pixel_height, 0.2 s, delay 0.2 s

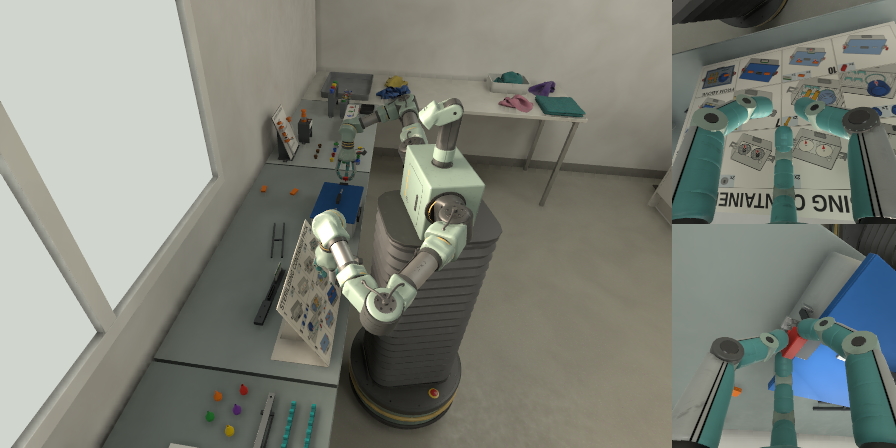R 67 1015 1648, -2 99 -13, -20 -13 -97, 17, tips 0 -4 145, 20 11 147, -20 11 147. L -2 906 865, 2 99 14, 15 14 -98, 24, tips 0 20 147, 18 -10 147, -18 -10 147. Base. Camera 1143, 1 63 78, 100 -2 0

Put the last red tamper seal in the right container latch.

R344180102496495497485t500500500i490499497m510499497 L330275238500500500499t500500500i500500500m500501500 B500500500
